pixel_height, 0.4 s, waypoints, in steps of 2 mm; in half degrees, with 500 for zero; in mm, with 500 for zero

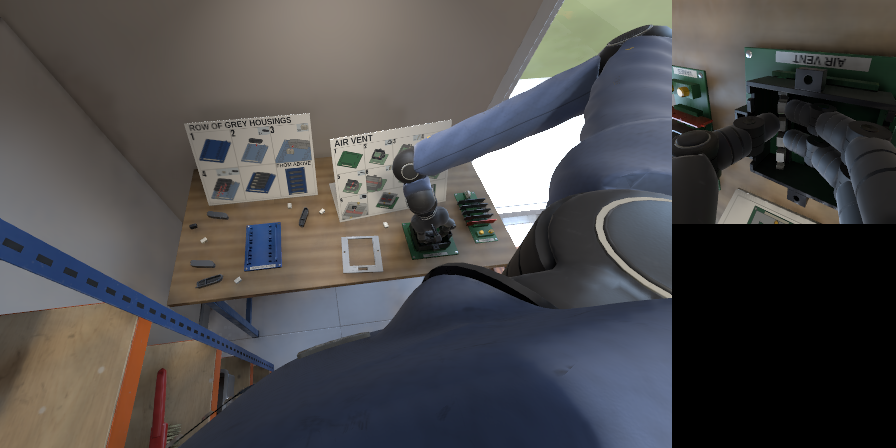R 343 830 477, 45 89 8, -88 46 -10, 3, tips 0 -16 176, 15 10 178, -15 10 178. Camera 1720, 0 85 53, 100 0 0

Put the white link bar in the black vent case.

R435234444500500500497t500508497i500494497m500494497
